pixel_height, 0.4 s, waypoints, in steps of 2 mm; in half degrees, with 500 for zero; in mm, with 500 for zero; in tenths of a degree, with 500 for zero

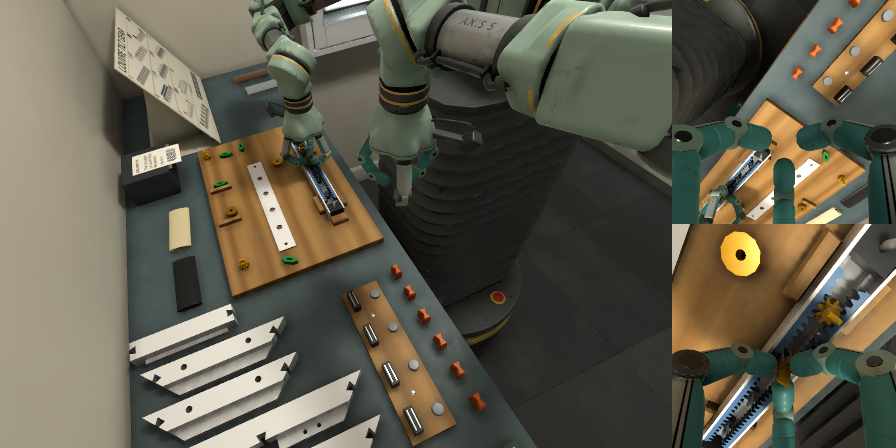R -110 564 672, 1 100 0, 89 -1 46, 13, tips 0 -15 133, 12 7 133, -13 7 133. L 63 399 398, 0 100 0, 1 0 -100, 24, tips 0 20 132, 17 -10 133, -17 -10 132. Base. Camera 1368, -6 77 64, 100 8 0

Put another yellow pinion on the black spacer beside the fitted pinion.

R309161401500500500487t500501500i498498499m502499499 L397187485500500500501t500500499i500500500m500500500 B500500500
